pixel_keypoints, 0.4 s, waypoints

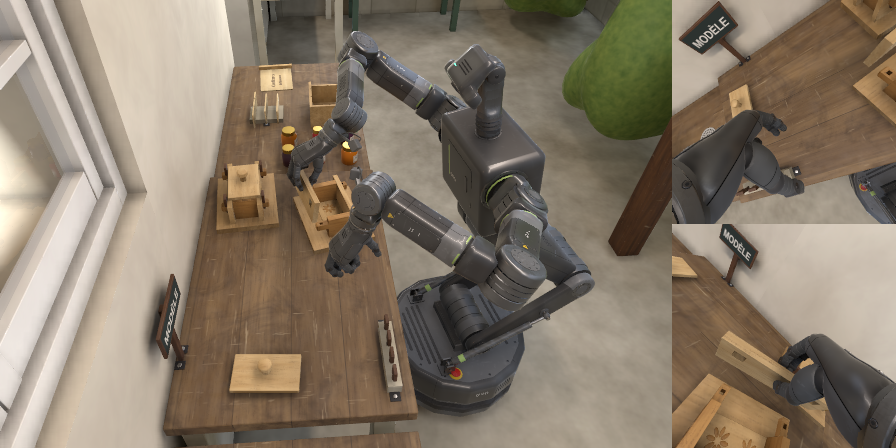R -86 -106 1370, -14 76 63, -93 11 -34, 9, tips 15 34 124, 23 57 125, 6 57 125, -11 43 56, -22 41 51. L 49 85 1161, 37 57 73, 90 -43 -12, 82, tips 15 2 124, 24 -96 126, 6 -95 125, -10 -40 66, -21 -39 60. Base. Camera 1035, -1 -72 -69

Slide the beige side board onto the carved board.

R460416539466465539459468543t502520493i498491496m500491496r500500500l501499501 L538545485565591488519603478t500500500i500501500m500501500r500500499l500500500 B500501500
